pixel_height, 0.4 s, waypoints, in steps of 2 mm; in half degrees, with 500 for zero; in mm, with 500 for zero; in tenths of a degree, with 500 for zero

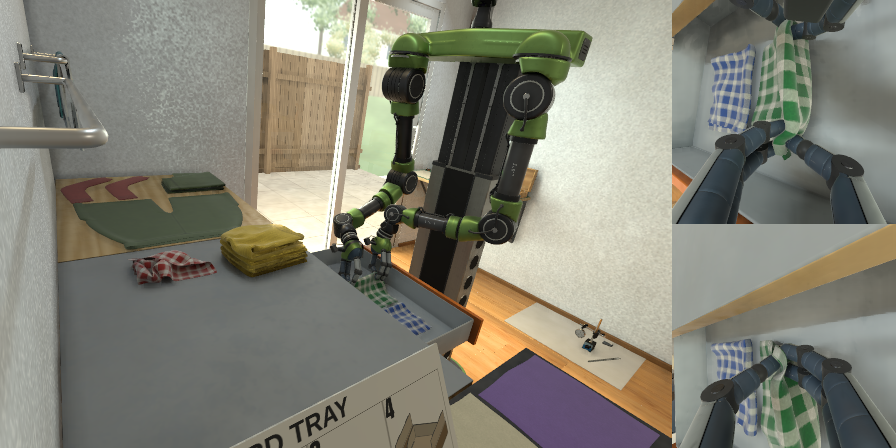R 121 615 1036, 0 79 -62, -50 54 68, 0, tips 0 -12 144, 12 4 147, -12 4 146. L 230 615 1118, -3 78 -62, -50 53 69, 0, tips 0 7 142, 12 -5 146, -12 -6 146. Base. Camera 1382, 4 36 93, 99 -12 0

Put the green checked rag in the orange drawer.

R345285377497500497500t500530483i500476486m500475486 L374276377496500497500t500475484i500525486m500522488 B500500500
